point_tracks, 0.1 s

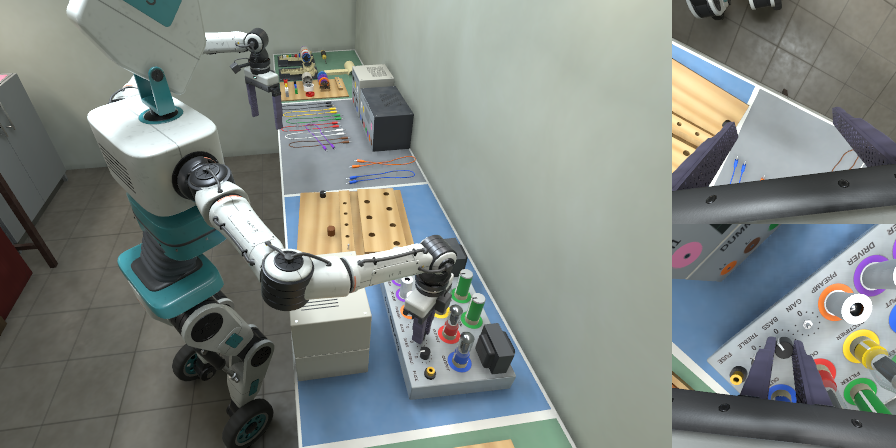R 202 258 969, 2 77 64, 64 -50 58, 23. L -240 -365 1425, 1 77 64, -69 -46 56, 128. Base. Camera 916, -1 -77 -64
0: (426.7, 299.2, 0.892)
1: (415.6, 338.1, 0.957)
2: (424.9, 326.1, 0.982)
10: (261.4, 83.9, 1.348)
11: (253.5, 111.4, 1.466)
12: (279.0, 124.8, 1.384)
base: (0.000, 0.000, 0.000)

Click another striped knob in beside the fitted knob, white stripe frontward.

0: (426.3, 300.7, 0.895)
1: (417.9, 336.0, 0.967)
2: (422.2, 330.5, 0.978)
